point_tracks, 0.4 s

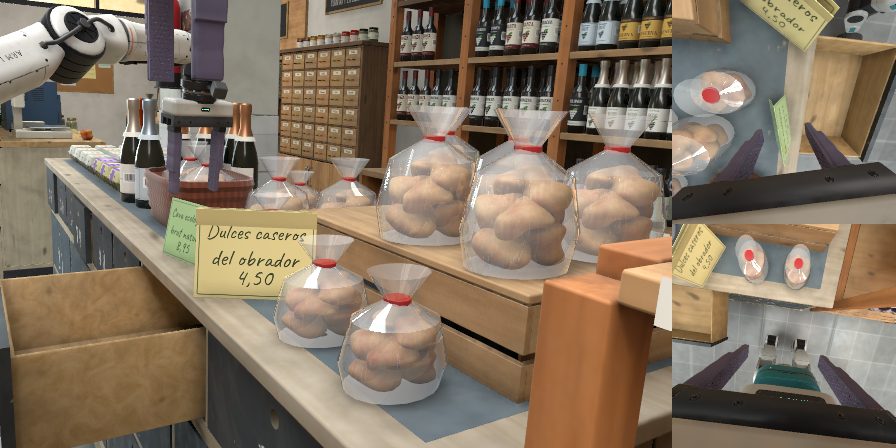R -138 -140 535, -5 98 20, 51 19 -84, 128. L -277 -75 1172, -12 95 27, -71 11 -69, 76. Camera 1205, 5 -98 -19
0: (180.1, -78.7, 0.512)
1: (158.6, 68.3, 0.597)
2: (208.5, 63.9, 0.473)
10: (196.6, 123.4, 1.139)
11: (170.8, 186.4, 1.139)
12: (213.9, 183.3, 1.205)

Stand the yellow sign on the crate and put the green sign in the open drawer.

0: (180.7, -78.7, 0.511)
1: (159.1, 68.3, 0.597)
2: (209.1, 64.1, 0.473)
10: (208.3, 125.0, 1.137)
11: (177.5, 185.2, 1.148)
12: (220.1, 182.2, 1.214)
